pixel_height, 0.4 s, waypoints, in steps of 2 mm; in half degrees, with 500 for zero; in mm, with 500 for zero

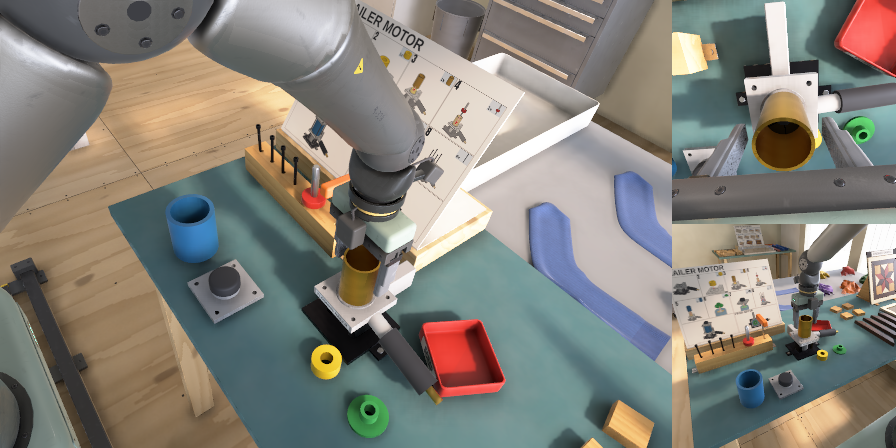R 84 518 432, 0 100 0, 62 0 -78, 76. Camera 1474, 7 71 70, 100 -9 0

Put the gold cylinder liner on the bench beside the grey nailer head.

R360266478500500500437
